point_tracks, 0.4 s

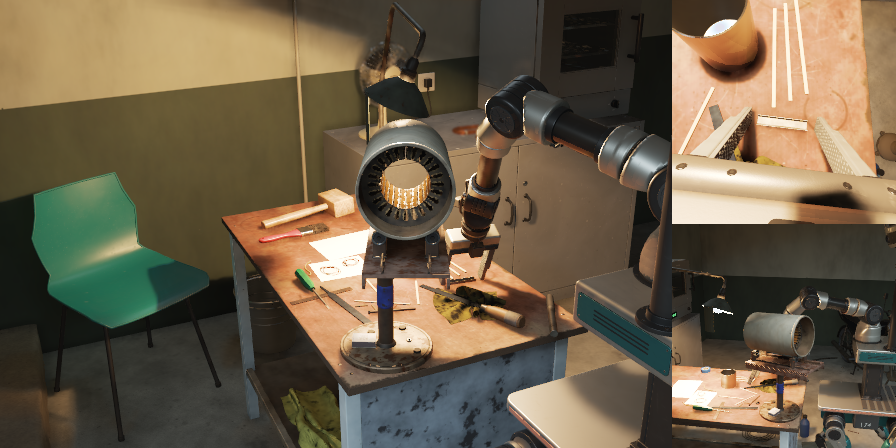R 329 137 1938, -5 70 71, 98 -12 18, 96. Camera 868, -4 -93 -37
0: (469.3, 244.3, 1.852)
1: (440.0, 278.6, 1.927)
2: (482.1, 272.9, 1.948)

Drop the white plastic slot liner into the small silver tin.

0: (469.5, 243.4, 1.852)
1: (444.4, 277.2, 1.929)
2: (478.1, 272.6, 1.946)
